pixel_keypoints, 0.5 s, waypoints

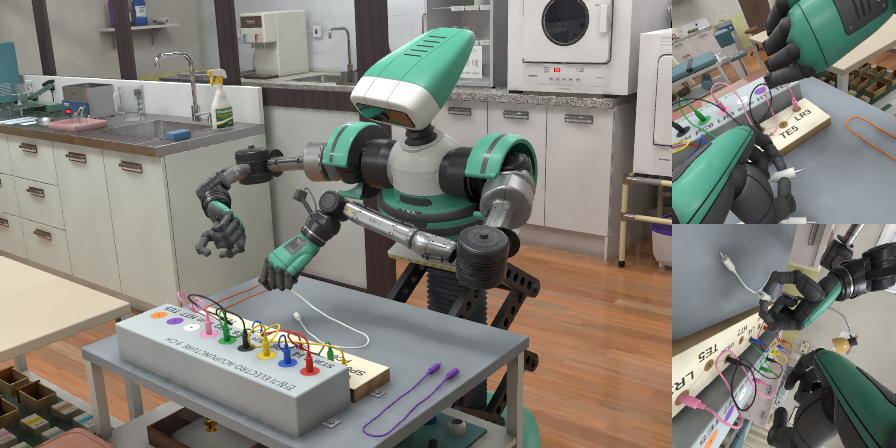R -257 68 1630, -38 66 -65, 90 9 -44, 12, tips 17 27 107, 18 66 107, 6 43 74, -10 40 66, -22 39 59. L -123 140 1676, -16 84 52, 79 -20 57, 1, tips 16 -35 106, 19 -56 108, 6 -45 62, -10 -42 56, -22 -41 51. Base. Camera 676, -5 -96 -28

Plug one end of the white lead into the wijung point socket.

R403491500371546499382548501t500500500i500501500m500500500r500500500l501500499 L442486482450571455443573459t501493497i501506496m500501501r500499500l501500500 B500500500
